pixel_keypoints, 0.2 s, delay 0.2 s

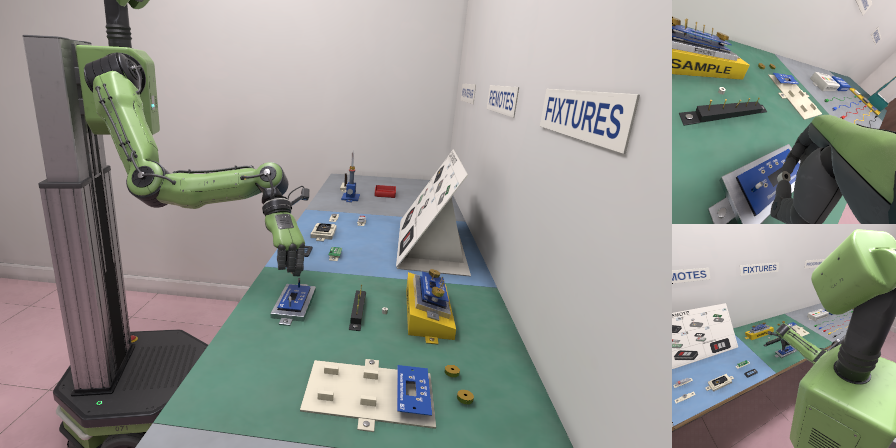R -97 113 985, -3 96 27, 39 26 -88, 2, tips 17 33 106, 19 56 107, 6 44 70, -10 42 61. Base. Camera 475, 4 -95 -31

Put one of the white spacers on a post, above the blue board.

R461502517460577514463580521t500501499i500499499m500500501r500500500 B500500500
